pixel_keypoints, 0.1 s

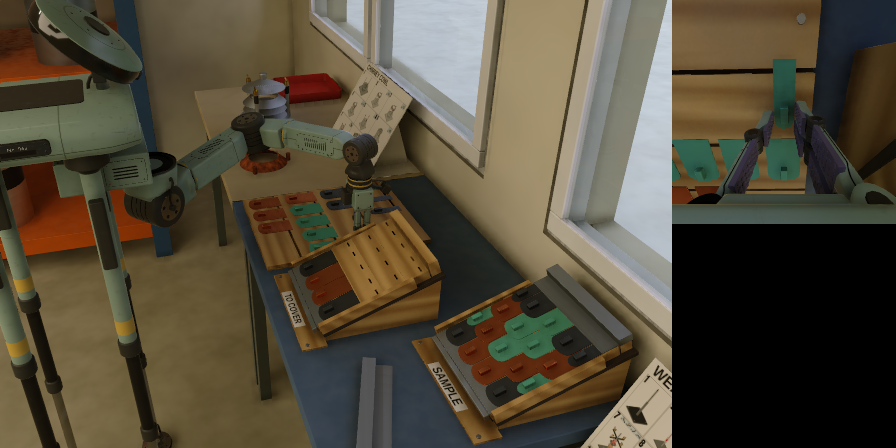R 63 24 1764, 1 86 51, 27 49 -83, 26. Base. Camera 942, 0 -86 -50

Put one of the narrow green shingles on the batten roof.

R523457502519508502525521502
